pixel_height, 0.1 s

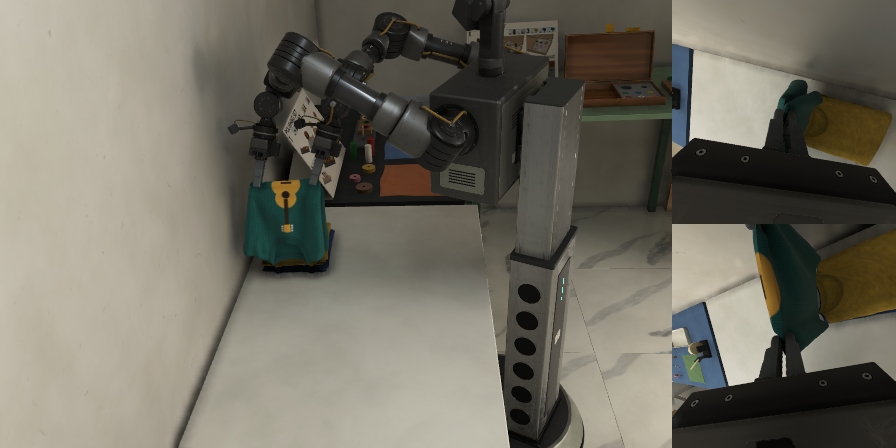R -126 800 1622, -36 88 -32, 8 37 93, 7. L -279 800 1635, -24 91 -35, 7 37 93, 5. Base. Camera 1112, -4 50 86, 100 8 0

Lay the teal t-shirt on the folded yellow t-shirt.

R313182302500500500499 L257184304500500500495 B500500500
